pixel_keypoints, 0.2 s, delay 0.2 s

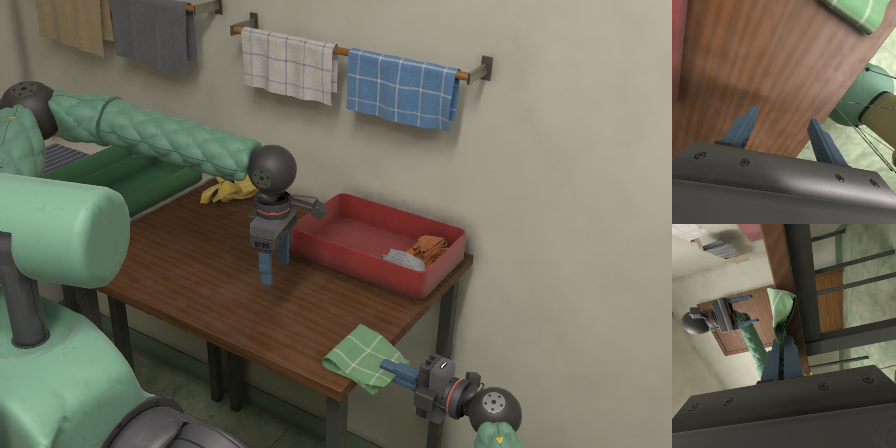R 94 261 1393, -83 -28 48, -2 88 48, 3. L -117 84 1480, -1 87 49, -34 46 -82, 70. Camera 903, 2 -88 -48

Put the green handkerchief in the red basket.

R610751500551704499550723501 L407450526402548525416514526
